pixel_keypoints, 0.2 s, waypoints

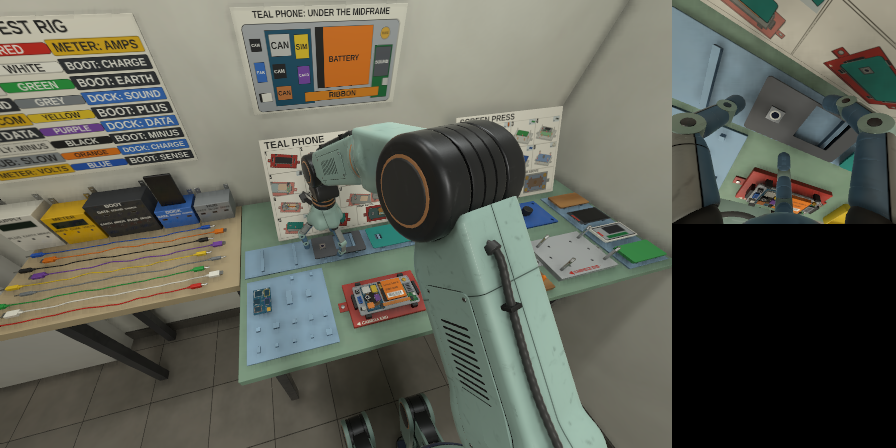R -28 51 730, 1 70 71, 97 -18 16, 97, tips 0 -56 146, 49 28 147, -49 28 146. Base. Head -14 46. Camera 1396, 0 -70 -72

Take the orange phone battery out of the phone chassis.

R488479497471529499507519497t500500500i501501500m499500500 E500500
